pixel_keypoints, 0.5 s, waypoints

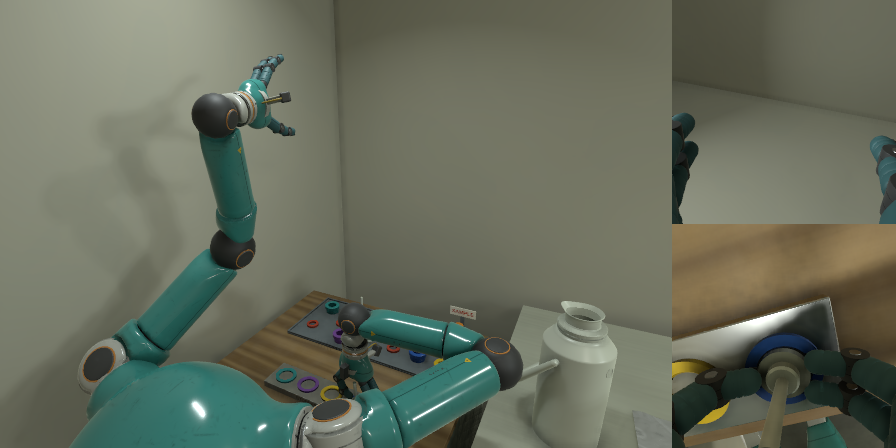R 50 431 988, 4 94 33, 71 20 -68, 28, tips 0 -24 129, 12 21 130, -12 21 130. L -114 -269 872, 36 -39 85, 19 92 35, 126, tips 0 75 145, 12 -74 147, -12 -74 147. Base. Camera 756, -5 -94 -33

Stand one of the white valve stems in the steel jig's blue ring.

R518704500512758502528776498t500497500i500503500m500503500 L416322500 B500500500
